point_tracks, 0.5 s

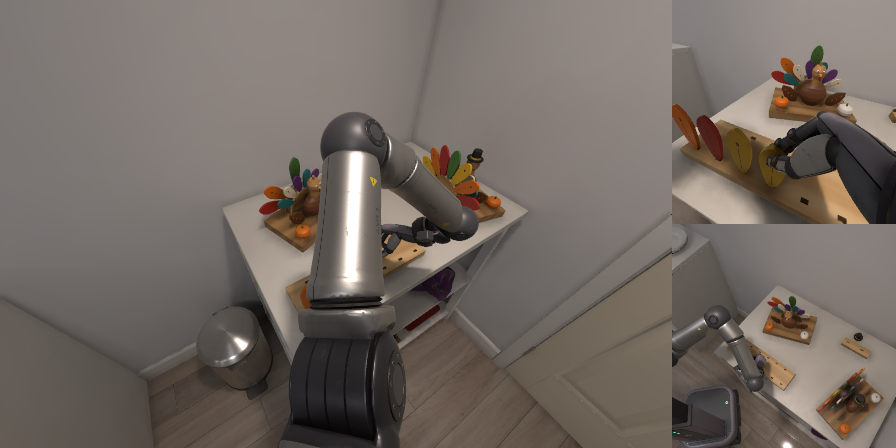R 87 75 621, -57 78 28, -53 -60 60, 1, tips 12 31 105, 20 44 106, 5 46 104, -8 34 53. Base. Head -78 45. Camera 1454, 0 -71 -71
0: (403.9, 214.6, 0.588)
1: (374.4, 257.5, 0.614)
2: (368.9, 251.5, 0.627)
3: (0.012, 0.031, 0.105)
4: (0.020, 0.044, 0.106)
5: (0.005, 0.046, 0.104)
6: (-0.008, 0.034, 0.053)
base: (0.000, 0.000, 0.000)
head: (-1.357, 0.785)

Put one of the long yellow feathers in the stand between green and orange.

0: (396.3, 192.3, 0.562)
1: (367.0, 238.6, 0.590)
2: (361.6, 233.2, 0.602)
3: (0.015, 0.048, 0.098)
4: (0.018, 0.038, 0.102)
5: (0.004, 0.042, 0.103)
6: (-0.008, 0.034, 0.049)
